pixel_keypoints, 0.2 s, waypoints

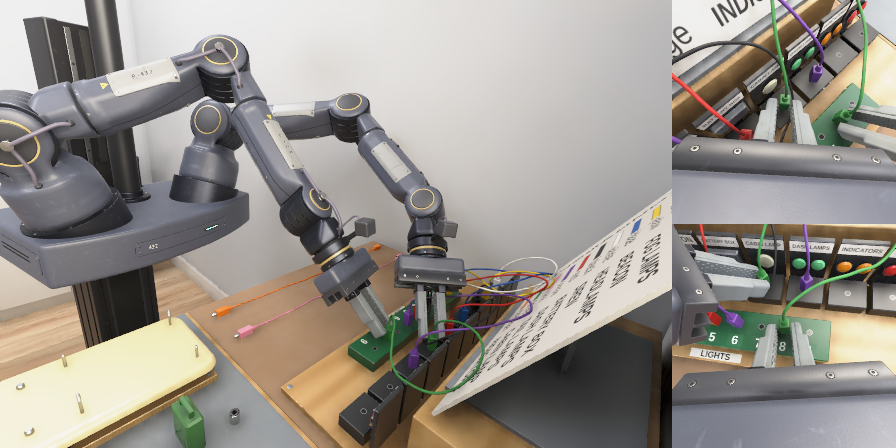R 72 164 539, 55 83 -10, -53 26 -81, 16. L 153 172 532, -7 90 -42, -100 -7 1, 16. Base. Camera 382, 7 -94 -34

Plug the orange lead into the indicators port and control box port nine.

R497547503542632504532647504 L589543513582645515603647515 B500500500
